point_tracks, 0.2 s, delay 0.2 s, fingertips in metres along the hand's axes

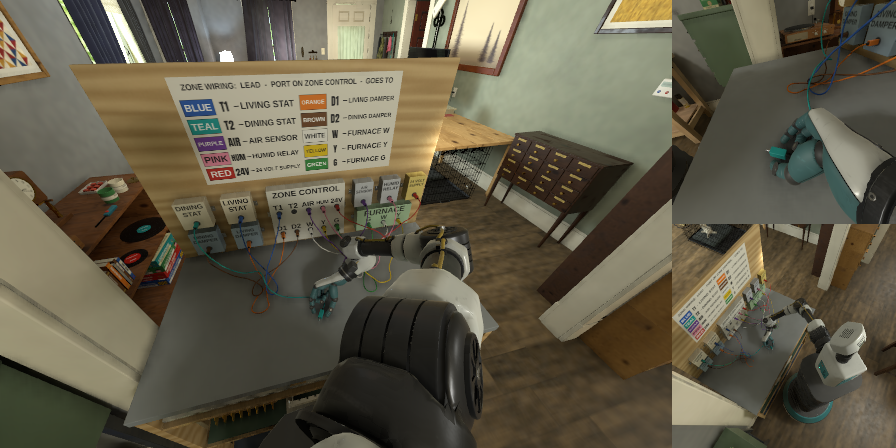R -50 286 748, -17 98 -8, -97 -16 19, 18, tips 16 24 124, 15 70 125, 7 43 74, -10 40 66, -22 39 60. Base. Head -63 39. Camera 1557, 0 -78 -63
0: (326.4, 273.6, 0.758)
1: (325.4, 311.5, 0.744)
2: (314.4, 308.8, 0.751)
3 thumb: (0.016, 0.024, 0.124)
4 index: (0.015, 0.070, 0.125)
5 middle: (0.007, 0.043, 0.074)
6 ring: (-0.010, 0.040, 0.066)
7 little: (-0.022, 0.039, 0.060)
base: (0.000, 0.000, 0.000)
head: (-1.100, 0.680)

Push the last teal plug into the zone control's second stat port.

0: (326.6, 274.1, 0.759)
1: (323.7, 311.5, 0.747)
2: (316.7, 309.8, 0.751)
3 thumb: (0.016, 0.033, 0.122)
4 index: (0.016, 0.060, 0.123)
5 middle: (0.007, 0.043, 0.071)
6 ring: (-0.010, 0.040, 0.063)
7 little: (-0.020, 0.039, 0.056)
